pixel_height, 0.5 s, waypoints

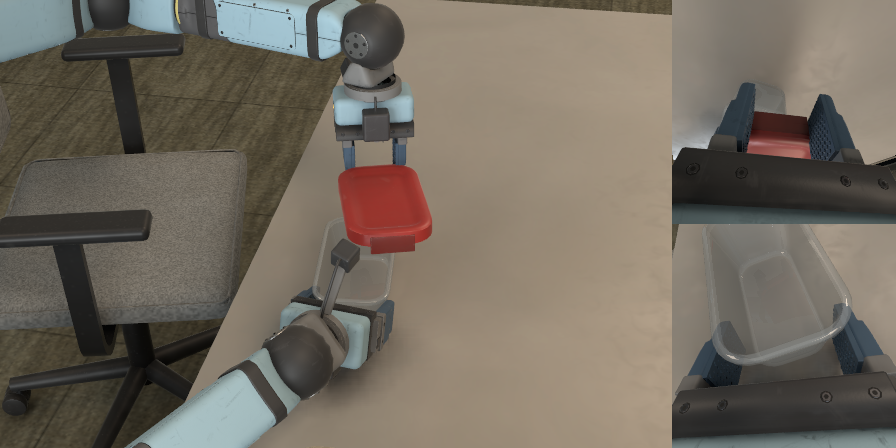R -28 871 976, 30 39 87, 94 0 -33, 80. L 9 798 1163, -2 99 -13, 100 2 6, 49. Camera 898, -3 61 80, 100 5 0

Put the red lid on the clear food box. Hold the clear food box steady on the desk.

R348311026500500500494 L367188080498524497490
